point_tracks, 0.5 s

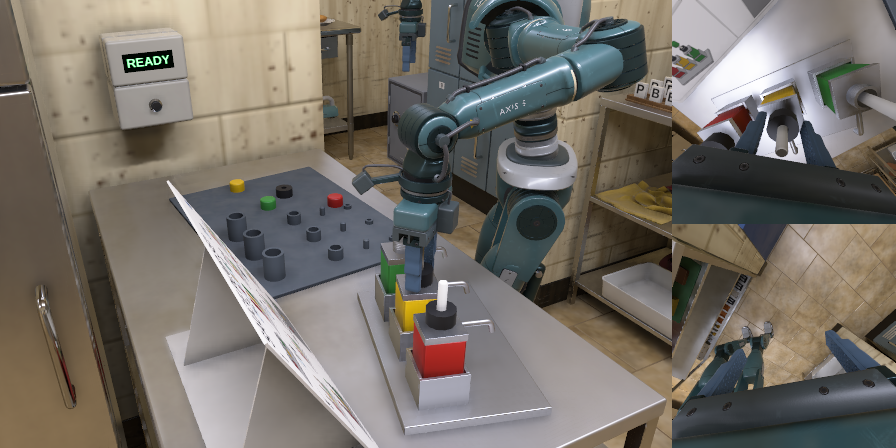R 217 -478 1803, 2 89 45, 25 -44 86, 110. L 119 69 864, 1 90 44, 44 -40 80, 48. Base. Camera 1475, -2 -89 -45
0: (409.5, 19.7, 1.750)
1: (404.8, 66.7, 1.747)
2: (411.3, 57.4, 1.859)
10: (423.2, 194.3, 0.811)
11: (426.7, 260.9, 0.891)
12: (410.9, 283.4, 0.837)
base: (0.000, 0.000, 0.000)

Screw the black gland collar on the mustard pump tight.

10: (423.4, 194.3, 0.811)
11: (425.2, 263.4, 0.885)
12: (412.8, 280.6, 0.843)
